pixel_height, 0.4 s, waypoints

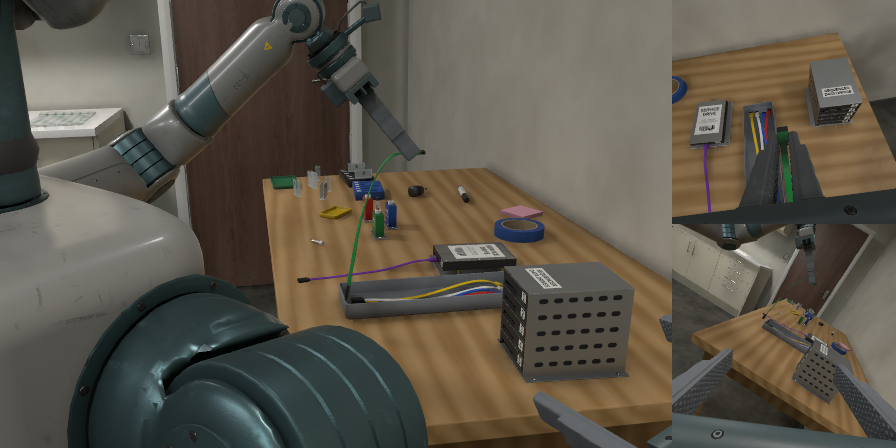R 234 295 505, -27 20 94, 88 -35 32, 128. L 108 197 1009, 62 78 6, 11 0 -99, 13. Camera 496, -1 30 95, 100 2 0

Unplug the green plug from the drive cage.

R614368201500500500500 L411144298501498499487
